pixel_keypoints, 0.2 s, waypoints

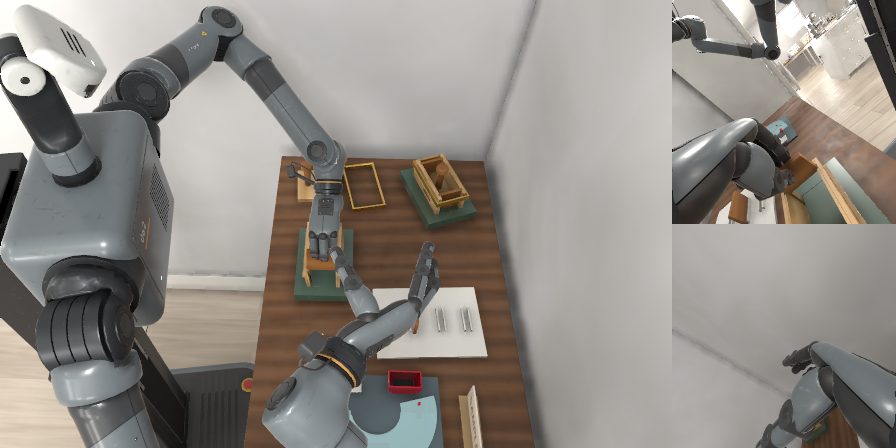R 60 41 697, -5 -81 58, 99 2 12, 96, tips 17 -13 122, 29 106 123, 6 107 125, -18 107 121. L -35 63 1240, 2 78 63, 7 -63 77, 2, tips 17 -38 123, 24 -57 124, 6 -56 124, -13 -42 57. Camera 2024, 0 -60 -80

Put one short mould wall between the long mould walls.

R557678500 L484486494485540497484547502t505469485i499517493m500515492r500500500
